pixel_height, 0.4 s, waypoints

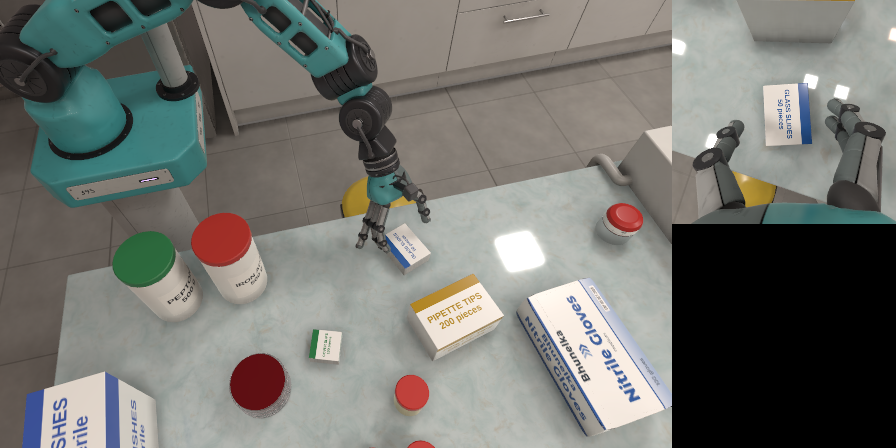R 91 704 440, 29 84 -46, -85 0 -53, 86, tips 0 -51 122, 19 50 123, 0 50 123, -19 82 112. Camera 764, -4 84 54, 100 5 0

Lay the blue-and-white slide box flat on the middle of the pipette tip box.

R400240034500500500489t500505499i500493500m500493500r500504497
